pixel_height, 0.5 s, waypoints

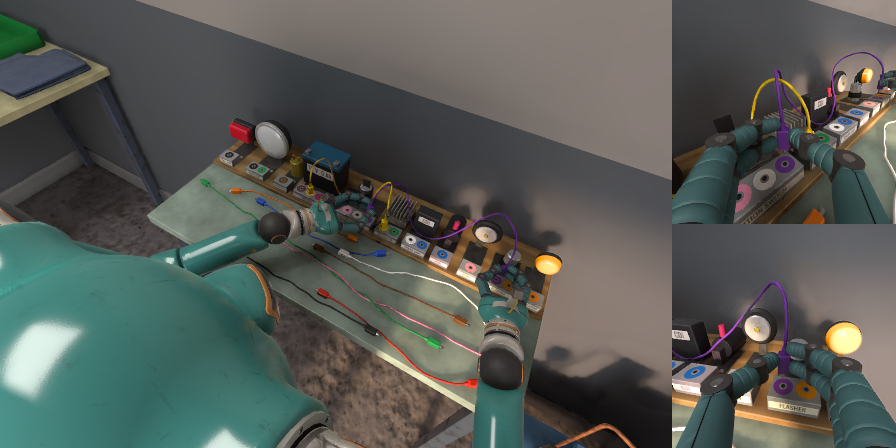R 396 645 409, 36 13 92, 93 -8 -36, 7, tips 0 -13 144, 12 11 145, -12 12 146. L 106 645 582, 92 11 38, 37 15 -92, 8, tips 0 13 145, 12 -12 146, -12 -13 146. Base. Camera 729, 4 77 64, 100 -5 0

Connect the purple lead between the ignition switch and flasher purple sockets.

R501274073504501495493t500507498i500496498m500495498 L364213063503500497492t500495498i500504498m500506498 B500500500
